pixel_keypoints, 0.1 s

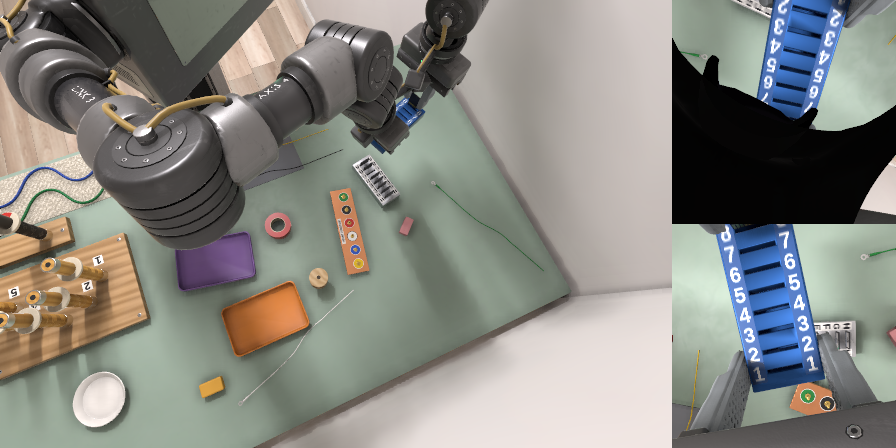R 87 -172 672, 20 3 98, 70 69 -17, 52. L 155 -245 658, -5 28 96, -70 -70 16, 23. Base. Camera 767, 4 -27 -96

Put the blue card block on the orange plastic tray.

R537337498532353497554383499 L599240506575305502582316508 B500500500
